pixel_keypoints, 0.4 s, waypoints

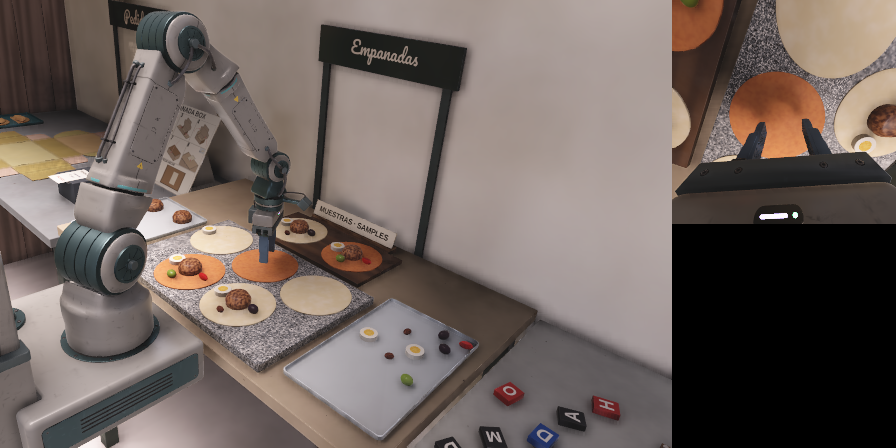R -167 68 1258, -9 90 42, -15 40 -90, 51. Base. Camera 1489, 9 -90 -42

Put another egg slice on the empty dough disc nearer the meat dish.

R479507423478567428471590424 B500500500
